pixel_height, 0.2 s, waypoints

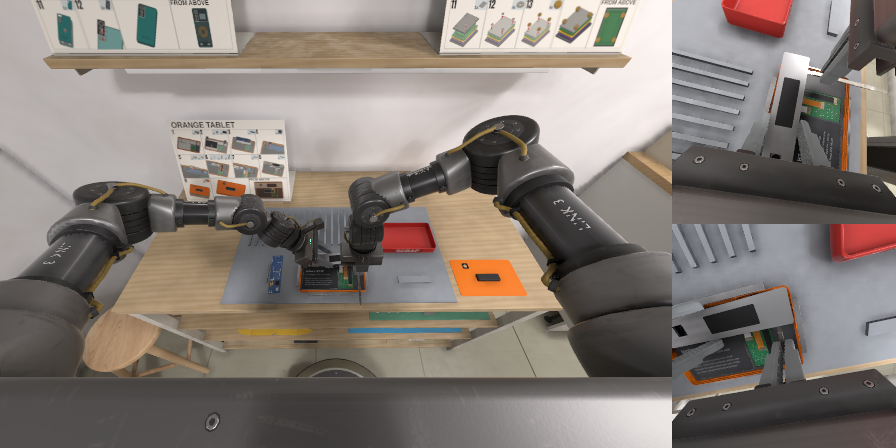R 68 622 306, 0 100 -2, 100 0 1, 5. L -24 630 355, 64 77 3, 3 1 -100, 39. Base. Head 0 52. Camera 668, 0 79 61, 100 0 0

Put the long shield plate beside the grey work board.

R357270047500500500495 L326254052501502505496 B500500500
